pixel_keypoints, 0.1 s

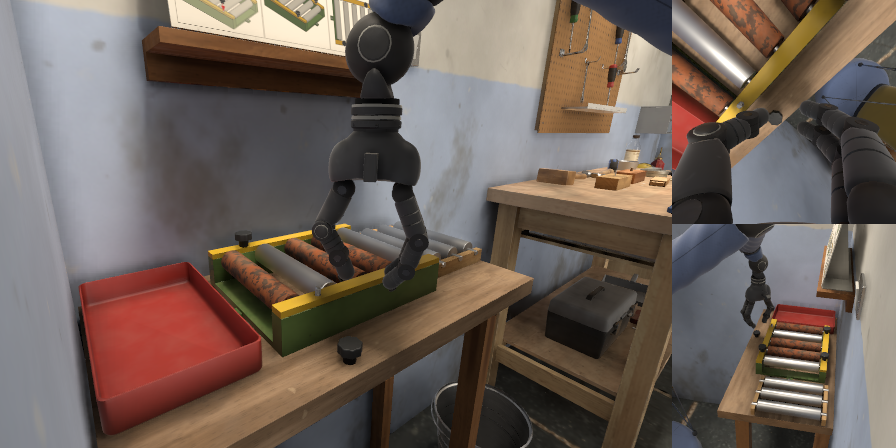R 44 58 464, -2 96 27, 98 7 -18, 39, tips 0 -31 177, 15 30 178, -15 30 178. Base. Camera 298, 2 -96 -27

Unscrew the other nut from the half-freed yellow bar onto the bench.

R545421538524543558558557517t500500500i500500500m500500500 B500500500
